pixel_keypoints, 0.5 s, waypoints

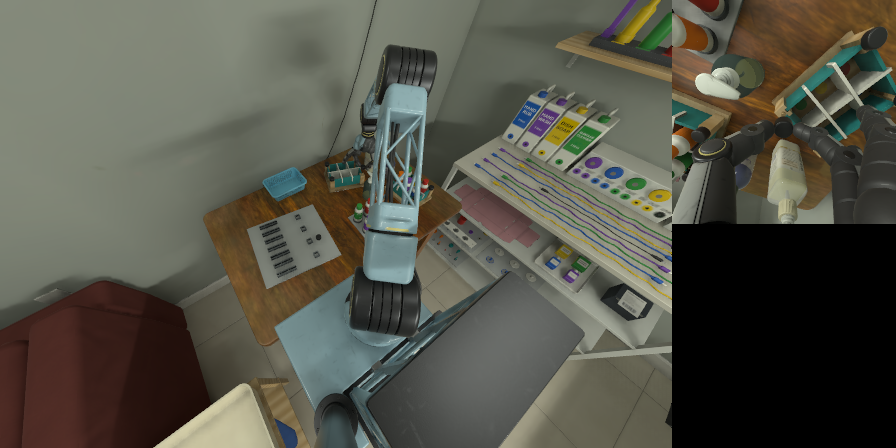R 144 -313 1183, -1 56 83, -86 -43 28, 23, tips 0 -25 175, 30 100 174, 0 22 177, -30 101 173. Camera 948, 0 -57 -82

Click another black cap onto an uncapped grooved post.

R529383505529413507524410503t500503499i500500500m500494498r500499500
